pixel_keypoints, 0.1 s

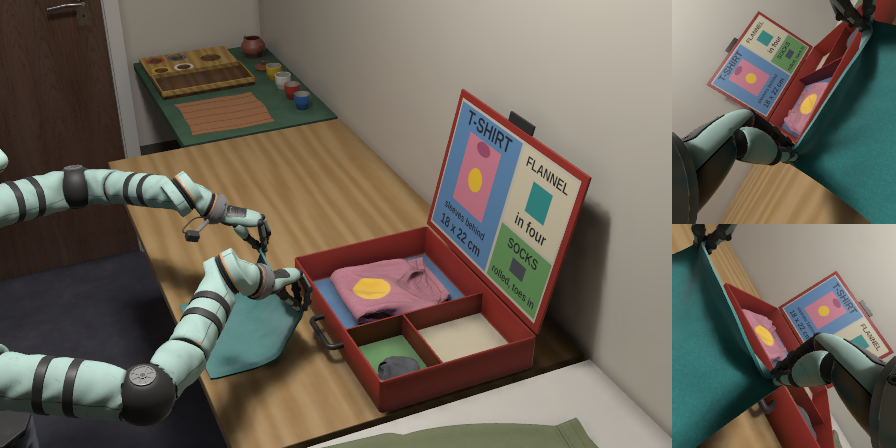R -70 153 1683, 34 74 59, 68 -62 39, 0, tips 11 36 105, 18 42 105, 3 43 106. L -155 47 1861, 34 73 59, -94 31 16, 0, tips 14 -34 106, 18 -44 106, 3 -38 105. Base. Camera 1882, -2 -86 -51

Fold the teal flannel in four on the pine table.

R430556497451627497459617497t508540474i495472483m502484490 L394471498415537498424532498t504459473i496528483m502513490 B500500500
